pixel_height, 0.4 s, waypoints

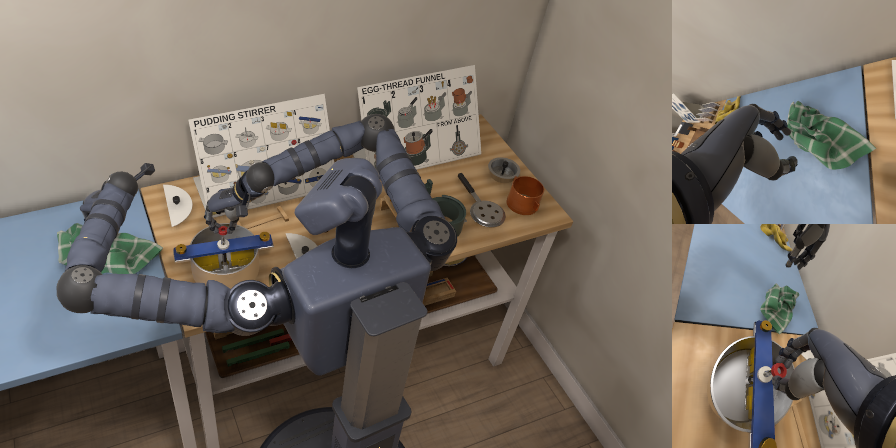R -221 1354 1263, 0 100 0, -98 0 21, 18, tips 15 30 124, 24 63 125, 6 63 125, -10 43 56, -22 41 51. L -507 1319 1234, 0 100 0, 84 0 -55, 35, tips 15 -22 124, 24 -72 125, 6 -72 125, -10 -40 66, -21 -40 59. Base. Camera 1520, 4 72 69, 100 -6 0

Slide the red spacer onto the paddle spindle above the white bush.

R221231155500500500486t501511497i499494498m500496498r500500500l501499501 L108221202500500500501t500500500i500500500m500500500r500500500l500500500 B500500500
